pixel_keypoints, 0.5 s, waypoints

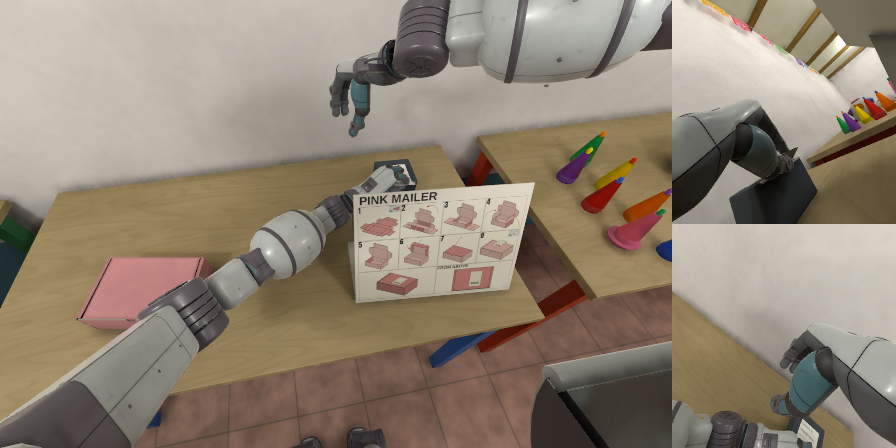R 24 -239 658, -17 55 81, -42 -79 45, 52, tips 21 22 153, 29 94 155, 6 94 154. L 207 -128 904, 71 -11 70, -41 74 53, 0, tips 23 -46 154, 25 -68 155, 8 -54 88. Base. Head -9 54. Camera 1532, 0 -58 -81

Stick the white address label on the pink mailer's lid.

R522262500518358498502326502t500499500i500501500 L542412426564418434568409434t499494498i500504498m500500498 B500500500
